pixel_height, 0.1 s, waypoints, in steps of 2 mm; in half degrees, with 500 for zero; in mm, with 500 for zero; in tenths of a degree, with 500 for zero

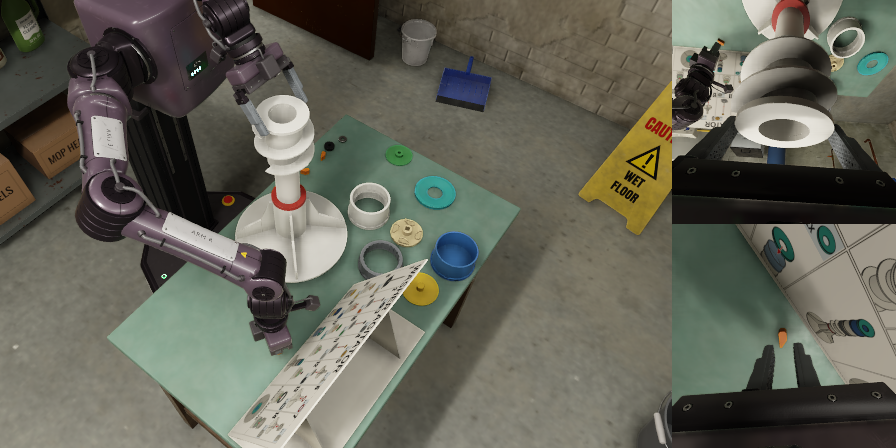R -107 1158 497, 0 100 0, 38 0 -92, 22. L -87 765 807, 45 82 -35, 61 0 79, 106. Base. Camera 1915, 2 82 58, 100 -2 0

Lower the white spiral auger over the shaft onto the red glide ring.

R275342379500500500500 L282127554500500500485 B499499500
